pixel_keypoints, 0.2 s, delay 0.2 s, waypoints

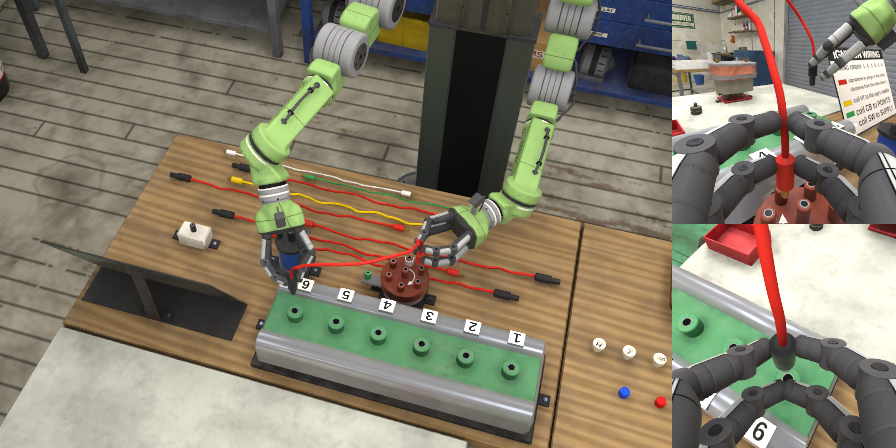R -87 101 1474, 18 97 15, -97 20 -11, 11, tips 17 -14 144, 18 13 145, -18 5 144, -18 -4 145. L 177 52 1542, -84 44 -32, -54 -66 52, 2, tips 18 9 146, 18 -9 145, -18 -11 146, -18 14 146. Base. Camera 2252, -2 -61 -79

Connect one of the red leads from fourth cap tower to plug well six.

R443500515459588513449591514t501540470i501447450m500450446r500550444 L632497499584532499588540501t500478488i500530482m500532481r500468482 B500500500
